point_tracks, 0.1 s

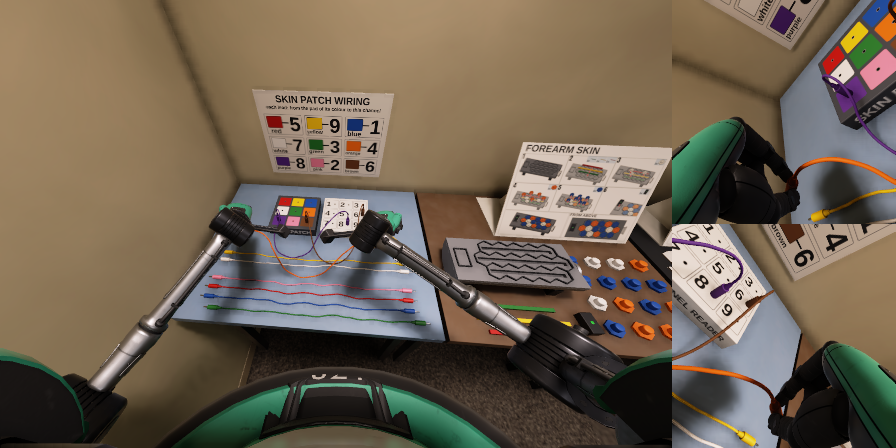R 137 47 616, 38 59 71, 14 -80 58, 0, tips 14 36 124, 16 58 126, 6 44 65, -10 42 58, -22 41 53. L -270 22 638, -38 52 76, 11 85 -52, 1, tips 14 -36 124, 16 -58 126, 6 -45 65, -10 -42 58, -22 -41 52. Base. Head 0 49. Camera 617, 0 -64 -77
0: (373.4, 213.0, 0.531)
1: (384.7, 243.2, 0.610)
2: (384.8, 237.0, 0.622)
3: (0.014, 0.036, 0.124)
4: (0.016, 0.058, 0.126)
5: (0.006, 0.044, 0.065)
6: (-0.010, 0.042, 0.058)
7: (-0.022, 0.041, 0.053)
10: (243.2, 206.2, 0.546)
11: (239.8, 233.8, 0.632)
12: (240.6, 227.5, 0.643)
13: (0.014, -0.036, 0.124)
14: (0.016, -0.058, 0.126)
15: (0.006, -0.045, 0.065)
16: (-0.010, -0.042, 0.058)
17: (-0.022, -0.041, 0.052)
base: (0.000, 0.000, 0.000)
head: (0.002, 0.849)

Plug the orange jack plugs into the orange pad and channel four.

0: (376.2, 194.7, 0.522)
1: (375.3, 228.2, 0.611)
2: (375.8, 222.4, 0.623)
3: (0.015, 0.043, 0.122)
4: (0.017, 0.050, 0.124)
5: (0.006, 0.044, 0.066)
7: (-0.021, 0.041, 0.053)
10: (242.6, 189.4, 0.536)
11: (250.9, 220.3, 0.631)
12: (250.7, 214.5, 0.641)
13: (0.015, -0.044, 0.122)
14: (0.017, -0.050, 0.123)
17: (-0.021, -0.041, 0.052)
head: (0.001, 0.848)
